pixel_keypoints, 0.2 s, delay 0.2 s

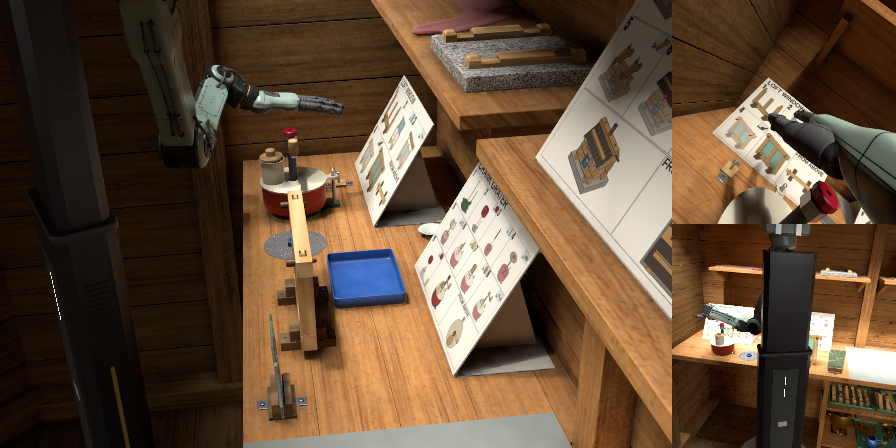R -98 -231 2207, 39 79 48, 90 -44 0, 58, tips 84 105 103, 43 175 111, 7 188 117, -29 177 112. Base. Camera 954, -4 -90 -44

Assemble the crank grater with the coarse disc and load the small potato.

R448278471443350467467339477t500500500i500500500m500499501r500500500
